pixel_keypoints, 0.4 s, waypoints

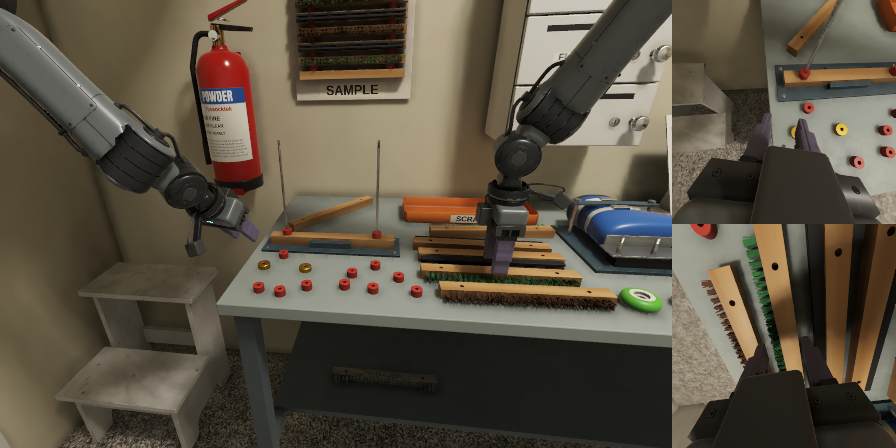R 312 70 677, 3 91 41, 14 -41 90, 49. L -197 18 744, 28 42 87, 92 14 -36, 36. Base. Camera 402, -3 -91 -41

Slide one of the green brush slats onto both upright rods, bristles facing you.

R662491524656588523648560521 L376473500419514500398508500
